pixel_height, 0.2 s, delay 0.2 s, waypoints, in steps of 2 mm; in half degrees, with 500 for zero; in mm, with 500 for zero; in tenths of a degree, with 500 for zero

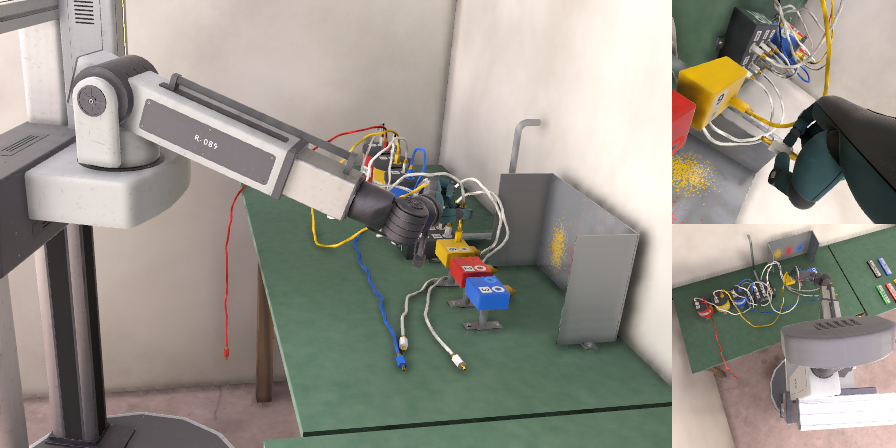R 295 536 1430, 93 9 36, -37 0 93, 0, tips 18 37 104, 19 58 104, 7 33 70, -8 29 64, -17 31 57. Base. Camera 1518, 2 38 93, 100 -5 0

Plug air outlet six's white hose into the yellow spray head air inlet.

R470215481500500501501t501516489i503486491m500500500r500500499l501500501 B500500500
